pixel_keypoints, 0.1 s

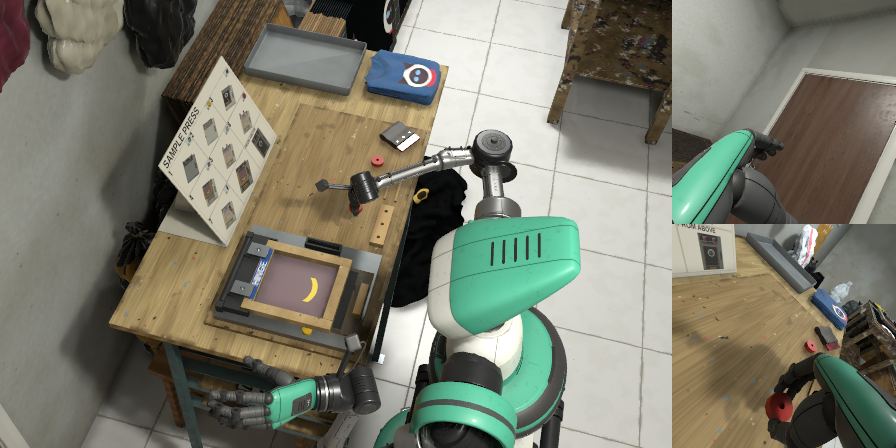R 53 -48 2054, -4 62 79, 7 -78 62, 26, tips 15 26 124, 24 67 125, 6 67 125, -10 41 57, -22 41 52. L -170 257 1300, -92 -26 28, 36 -36 86, 96, tips 15 12 123, 21 -106 124, 4 -106 125, -13 -107 122, -28 -104 102. Base. Camera 1640, 4 -62 -78

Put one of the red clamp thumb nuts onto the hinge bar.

R516430492514483495512468491t503527490i498484495m499488495r500501499l500500499 L463765500 B500500500
